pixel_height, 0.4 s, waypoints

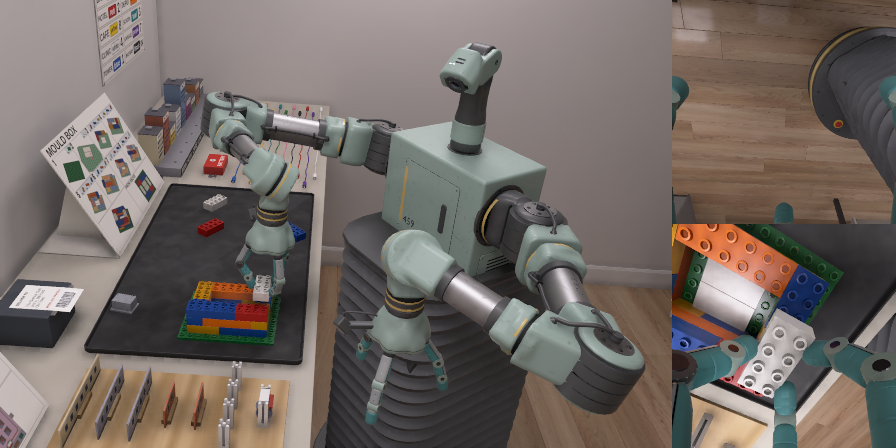R -84 743 1088, -4 100 0, 100 4 -3, 35, tips 0 -30 147, 20 12 145, -20 13 145. L 144 710 782, 0 100 0, -56 0 83, 142, tips 0 82 147, 71 -41 147, -71 -41 147. Base. Camera 843, 4 48 88, 100 -8 0

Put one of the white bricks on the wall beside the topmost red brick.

R267285091500500500485t500511497i500494499m500493498 B500500500
